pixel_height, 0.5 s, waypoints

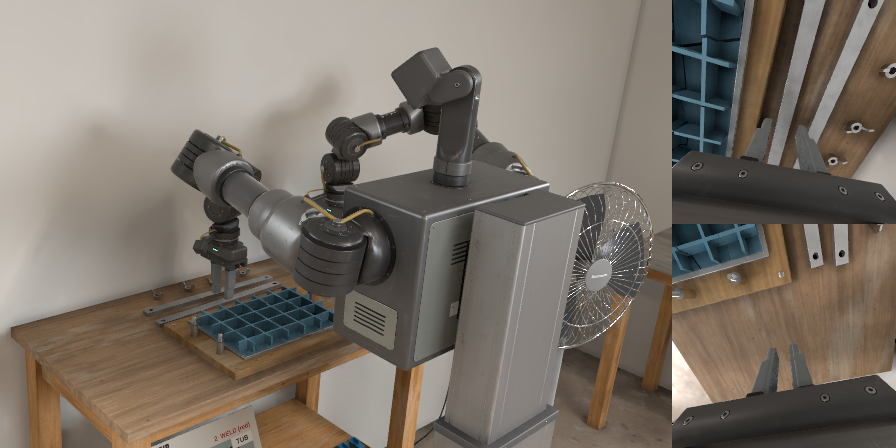R 50 707 1809, 0 100 0, -69 0 72, 17. L -198 773 1669, 0 100 0, -73 0 69, 34. Base. Camera 808, 3 33 94, 100 -8 0

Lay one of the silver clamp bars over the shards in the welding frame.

L221298015 B500500500
